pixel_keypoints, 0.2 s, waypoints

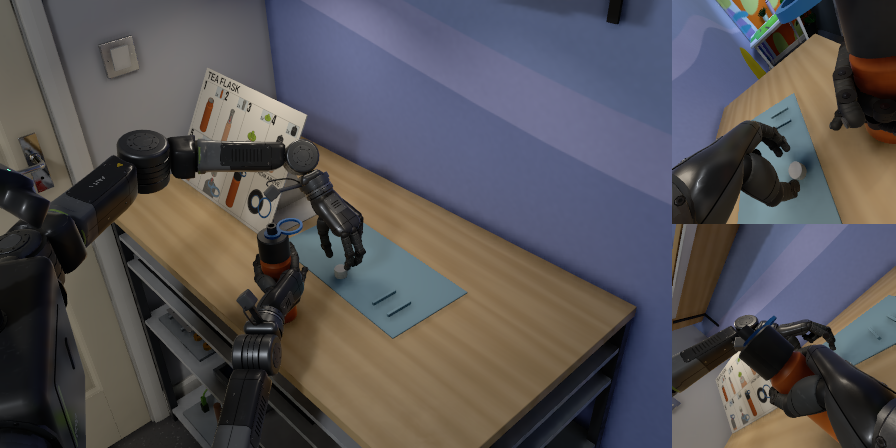R -135 70 1295, -46 -50 73, 87 -41 27, 25, tips 25 39 122, 20 100 125, 3 59 122, -15 65 123, -31 111 98. L 7 69 1391, 7 82 57, -73 -35 59, 42, tips 15 -18 125, 24 -76 125, 6 -76 126, -10 -41 66, -21 -39 60. Base. Camera 900, -6 -82 -57

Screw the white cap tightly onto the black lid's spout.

R455606500422557501437547498t498530487i501496501m501492497r501492498l500500500 L499482505494547503513561506t500496500i500505500m500505500r500500500l500500500 B500500500
